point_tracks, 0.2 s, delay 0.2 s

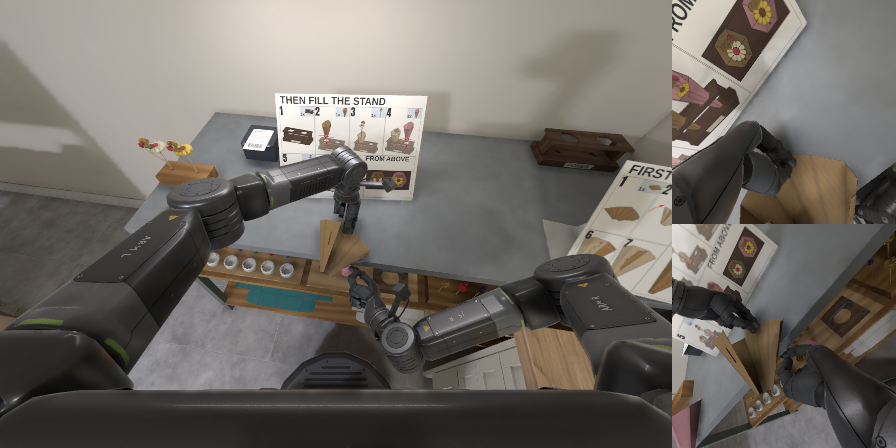R 11 150 643, -86 -24 45, 50 -21 84, 0, tips 32 78 95, 29 110 121, 5 40 64, -10 37 59, -22 38 54. L 34 17 734, -15 92 37, -23 33 -91, 0, tips 15 -43 121, 24 -47 125, 5 -48 124, -10 -42 56, -22 -41 52. Base. Head 0 54. Camera 620, 0 -58 -81
0: (383.8, 299.1, 0.590)
1: (337.2, 283.2, 0.635)
2: (341.0, 280.1, 0.652)
3: (0.032, 0.078, 0.095)
4: (0.029, 0.110, 0.121)
5: (0.005, 0.040, 0.064)
6: (-0.010, 0.037, 0.059)
7: (-0.022, 0.038, 0.054)
10: (354.2, 189.0, 0.689)
11: (346.2, 230.0, 0.725)
12: (347.5, 227.6, 0.743)
13: (0.015, -0.043, 0.121)
14: (0.024, -0.047, 0.125)
15: (0.005, -0.048, 0.124)
16: (-0.010, -0.042, 0.056)
17: (-0.022, -0.041, 0.052)
base: (0.000, 0.000, 0.000)
head: (-0.001, 0.944)

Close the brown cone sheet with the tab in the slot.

0: (378.6, 295.4, 0.588)
1: (332.4, 279.8, 0.634)
2: (336.3, 276.7, 0.651)
3: (0.032, 0.078, 0.094)
6: (-0.010, 0.038, 0.059)
10: (354.0, 191.9, 0.697)
11: (346.1, 232.4, 0.732)
12: (347.3, 229.9, 0.751)
13: (0.015, -0.038, 0.122)
14: (0.024, -0.050, 0.125)
15: (0.005, -0.050, 0.125)
16: (-0.010, -0.043, 0.058)
17: (-0.021, -0.041, 0.053)
